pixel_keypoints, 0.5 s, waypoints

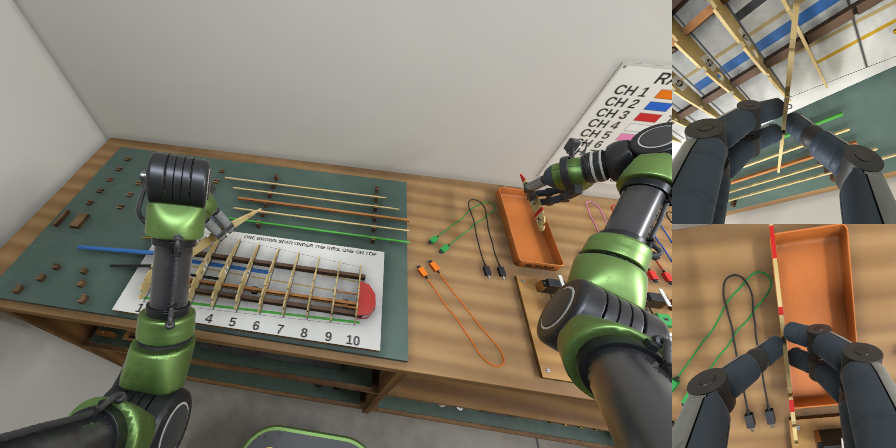R 477 -66 719, 2 28 96, 99 15 -7, 0, tips 0 -7 146, 12 8 147, -12 9 147. L -249 8 652, 11 48 87, -72 -57 40, 0, tips 0 8 146, 12 -8 146, -12 -8 146. Base. Camera 650, 4 -62 -79

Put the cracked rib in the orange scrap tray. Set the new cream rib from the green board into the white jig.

R733424500692456500701457500t500507497i500493497m500494498 L356457501382500501387508501t500494498i500506498m500507497 B503432517
